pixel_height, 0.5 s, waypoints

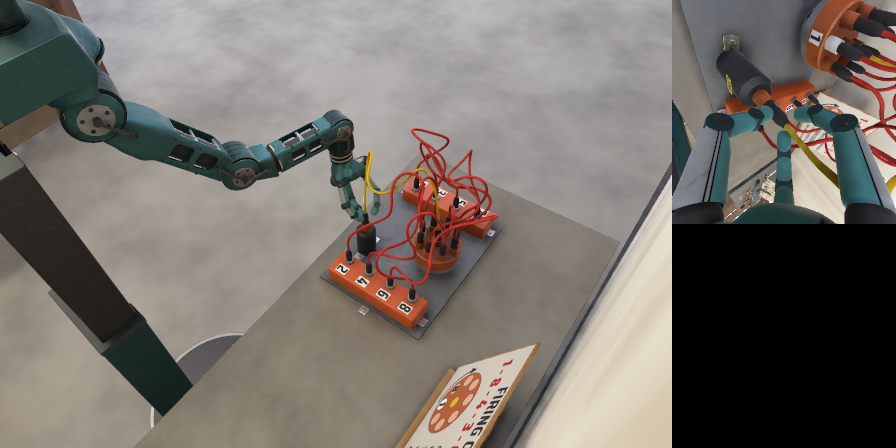R -4 1020 878, 35 71 -62, 34 -71 -62, 29, tips 0 -24 152, 20 11 152, -19 11 152. Base. Camera 1180, -6 77 64, 100 8 0

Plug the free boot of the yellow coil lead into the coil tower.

R364212159500500500504t500499500i505503501m497501500 B500500500
